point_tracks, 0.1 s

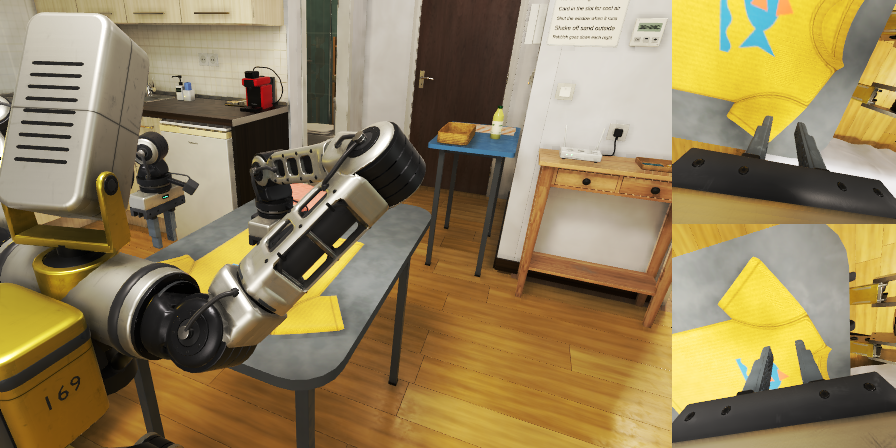R -118 89 825, -2 91 42, -42 37 -83, 32. L -390 34 936, -2 91 41, -41 37 -83, 32. Base. Camera 545, 2 -91 -41
0: (273.9, 212.4, 0.775)
1: (283.1, 261.6, 0.847)
2: (269.3, 273.5, 0.804)
10: (155.2, 188.0, 0.887)
11: (154.8, 242.4, 0.914)
12: (172.2, 233.4, 0.957)
base: (0.000, 0.000, 0.000)

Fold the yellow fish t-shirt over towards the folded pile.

0: (273.6, 214.0, 0.775)
1: (282.9, 263.0, 0.846)
2: (269.1, 275.0, 0.803)
10: (155.0, 189.3, 0.886)
11: (154.6, 243.8, 0.914)
12: (171.9, 234.7, 0.957)
